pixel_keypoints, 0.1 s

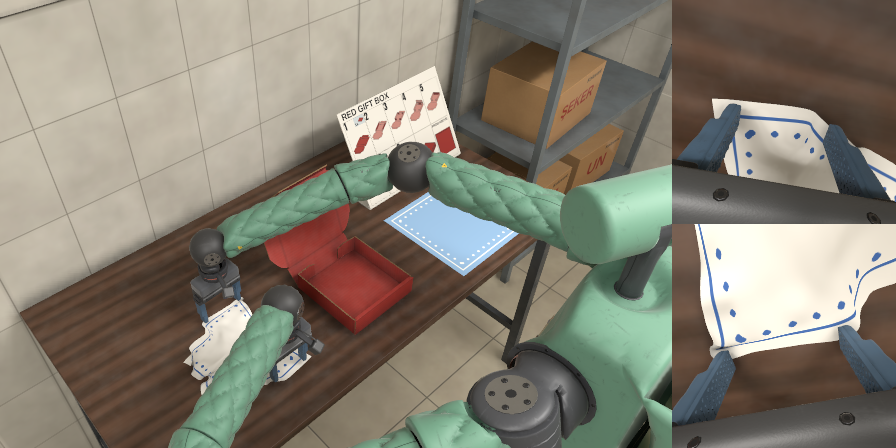R -291 208 1552, 1 74 67, -71 48 -52, 91. L -109 323 1406, 1 74 67, -73 46 -50, 73. Base. Camera 1214, 0 -74 -68

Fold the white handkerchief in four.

R379576503404605504366643502 L435664485419729486457696485 B500500500
